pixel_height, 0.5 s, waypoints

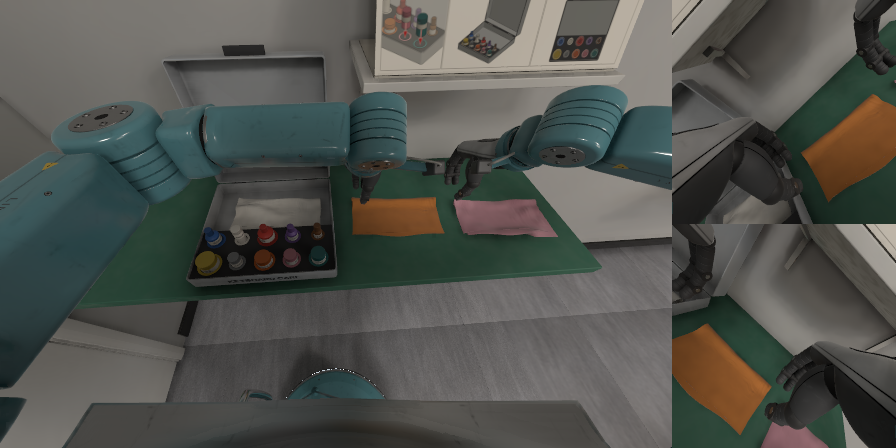R 256 341 347, 0 100 0, -6 0 100, 30, tips 15 25 124, 21 69 125, 4 69 125. L 56 342 336, 0 100 0, 6 0 -100, 28, tips 15 -25 124, 21 -68 125, 4 -68 125. Base. Camera 489, 0 81 59, 100 0 0

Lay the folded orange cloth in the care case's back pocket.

R431190048498505500500t500500500i500500499m500500500 L358190050498505500502t500501500i500499500m500499500 B500500500
